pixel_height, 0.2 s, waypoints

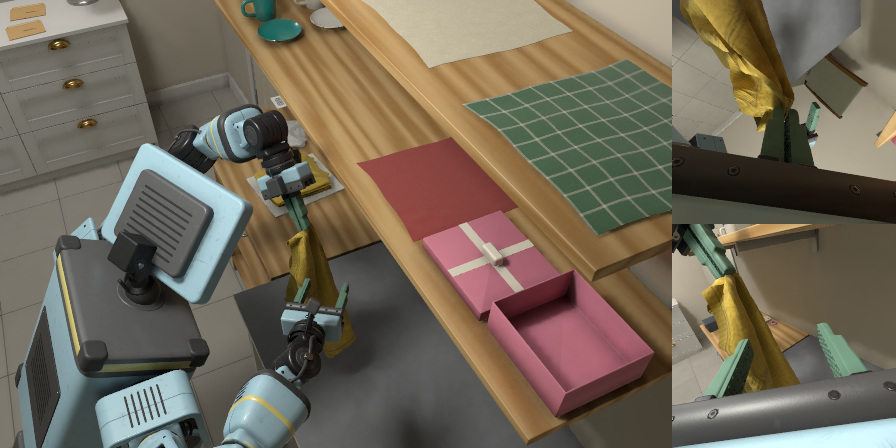R -44 1022 841, 24 11 96, 97 -8 -23, 70. L -91 960 962, 34 78 -52, 79 -54 -29, 3. Base. Camera 1449, -2 71 71, 100 2 0

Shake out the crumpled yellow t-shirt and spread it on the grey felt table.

R318288417496491503500 L302223489 B500500500
